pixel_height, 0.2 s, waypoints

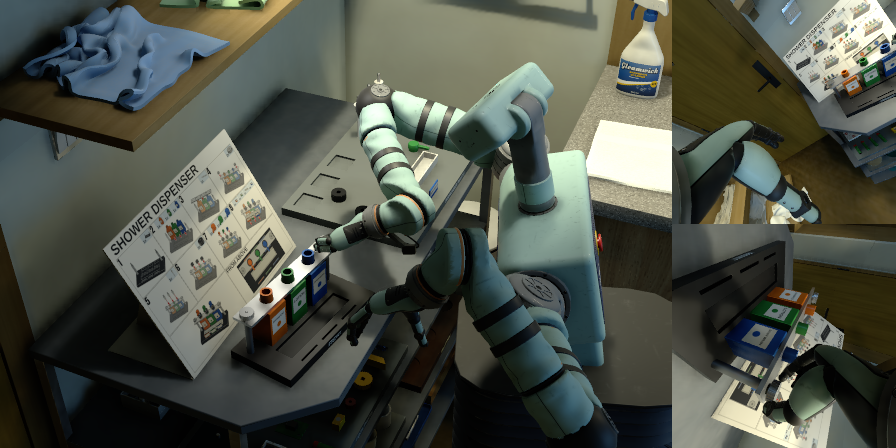R -44 1207 1499, -48 57 67, -81 1 -59, 19, tips 12 17 104, 13 61 106, 5 36 63. L 56 1015 1030, 0 100 0, 99 0 -15, 81, tips 13 10 103, 18 -89 104, 3 -90 105. Base. Camera 1329, -1 61 79, 100 2 0

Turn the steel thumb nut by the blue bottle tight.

R325241119500500500501t500500500i500500500m500500500 L388337315 B500500500
